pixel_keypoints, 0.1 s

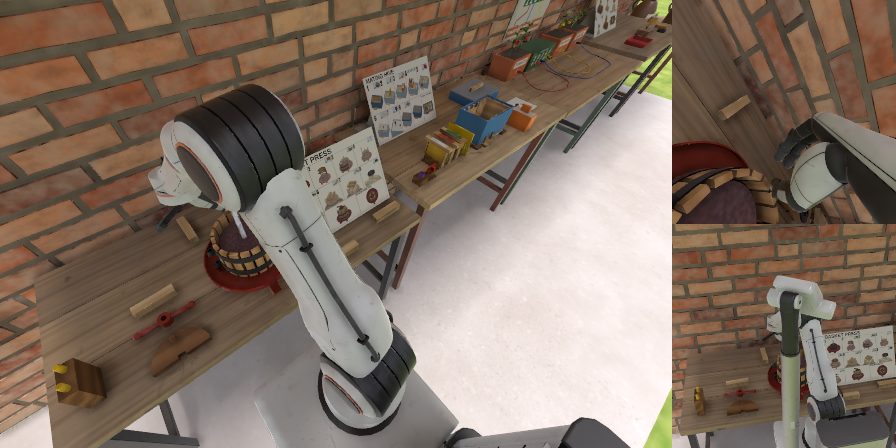R -366 -67 900, 33 30 89, -70 -56 45, 29, tips 21 42 176, 34 91 178, 9 92 178, -14 57 93, -31 55 84. Base. Camera 862, 0 -63 -77

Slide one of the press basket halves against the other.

R356445502390476499380461504t500500500i500500500m500500500r500500500l500500500 B500500500
